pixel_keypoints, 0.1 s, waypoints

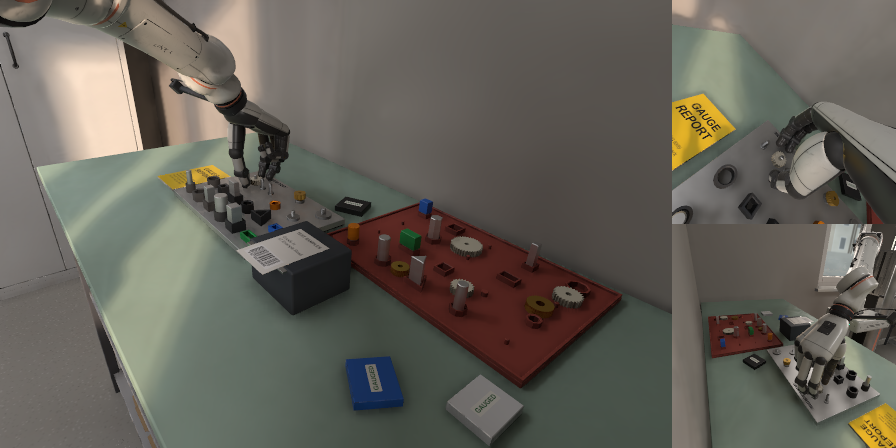R -188 -115 971, -4 88 47, 56 -37 74, 44, tips 21 33 176, 34 99 178, 9 99 178, -14 57 94, -31 56 83. Base. Camera 394, 3 -89 -46

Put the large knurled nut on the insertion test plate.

R418345490410428488432416493t500499500i500501500m500500499r500500500l501499500 B500500500
